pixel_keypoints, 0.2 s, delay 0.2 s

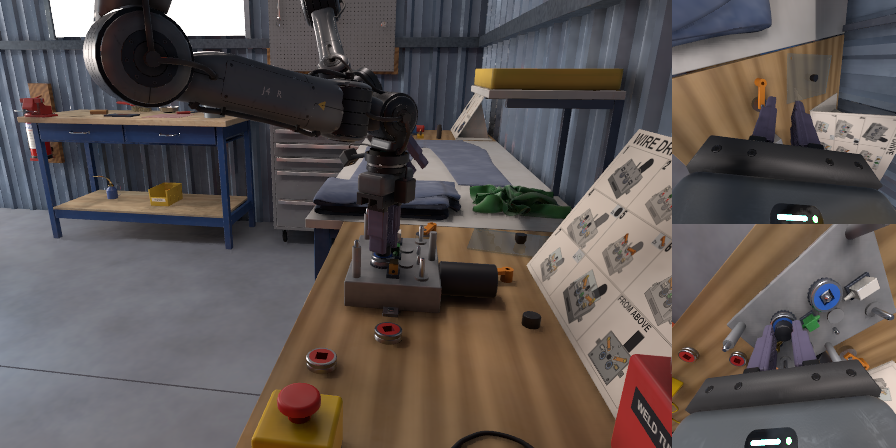R 80 31 786, -1 95 32, 61 -25 75, 25. L 179 -130 1045, 61 78 15, 67 -40 -62, 24. Base. Camera 359, 0 -95 -31

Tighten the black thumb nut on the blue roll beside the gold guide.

R548420501540525522551524480 L547346500 B500500500
